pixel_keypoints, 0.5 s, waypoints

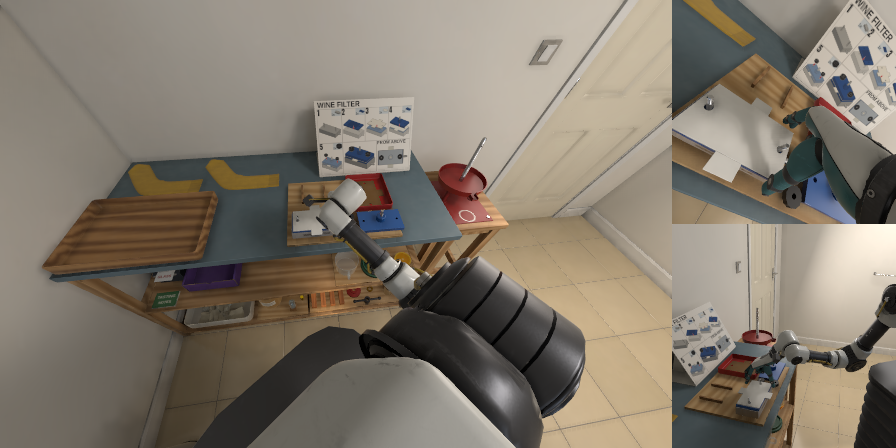R -8 -28 783, -6 63 78, -13 -78 62, 96, tips 15 -10 124, 24 104 125, 7 105 125, -10 40 63, -22 39 57. Base. Head -41 50. Camera 1456, 2 -63 -78

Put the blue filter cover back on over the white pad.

R499440473t500499500i500500500m500500500r500500502l500500503 B500500500
